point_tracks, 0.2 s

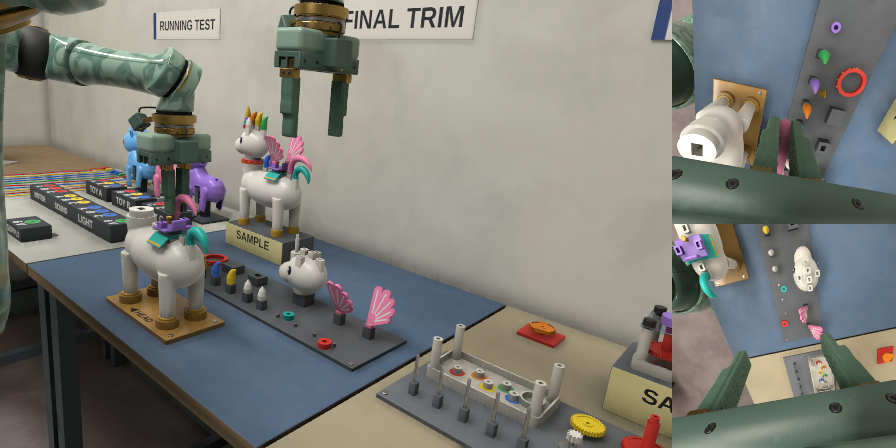R -30 -130 691, -8 96 26, 68 -14 72, 76. L -271 -32 870, -6 97 25, 68 -14 72, 11. Base. Camera 355, 8 -96 -25
0: (319.1, 32.3, 0.660)
1: (286.1, 126.7, 0.656)
2: (336.7, 126.6, 0.726)
10: (173.7, 132.6, 0.840)
11: (183.3, 203.0, 0.881)
12: (166.6, 205.2, 0.859)
base: (0.000, 0.000, 0.000)

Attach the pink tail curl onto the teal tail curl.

0: (319.3, 32.3, 0.660)
1: (286.2, 126.7, 0.656)
2: (336.9, 126.7, 0.725)
10: (175.8, 123.3, 0.789)
11: (183.0, 199.1, 0.825)
12: (171.5, 200.5, 0.811)
